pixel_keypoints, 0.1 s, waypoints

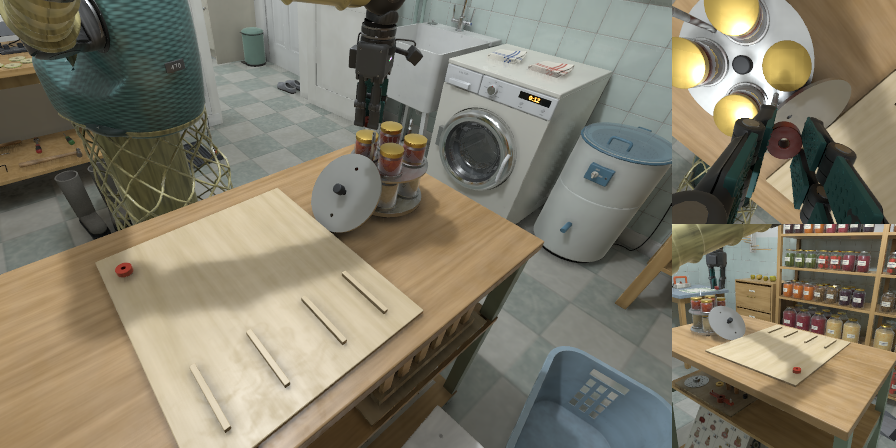R 71 -228 760, -4 76 65, -36 60 -71, 25. Base. Camera 565, 3 -76 -65

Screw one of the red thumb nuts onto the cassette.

R568230538560314531559324537 B500500501
